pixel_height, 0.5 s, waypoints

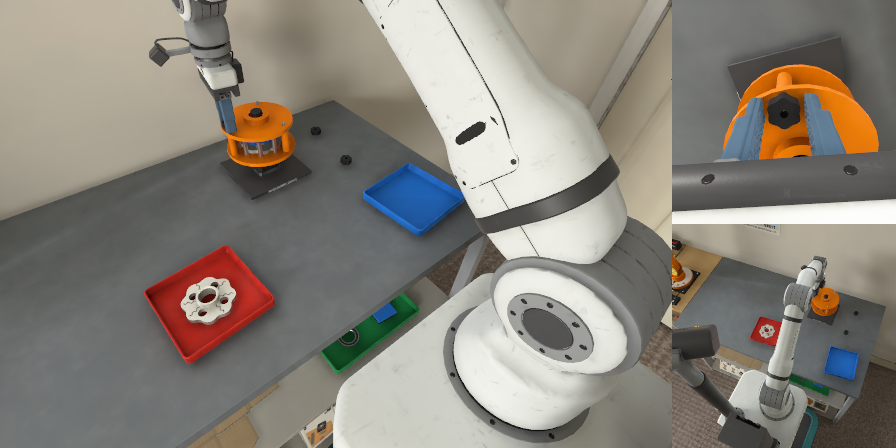R -217 389 666, 0 100 0, -47 0 88, 32. Base. Camera 541, 0 72 70, 100 0 0

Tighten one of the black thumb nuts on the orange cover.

R227120152500391500468 B500500500
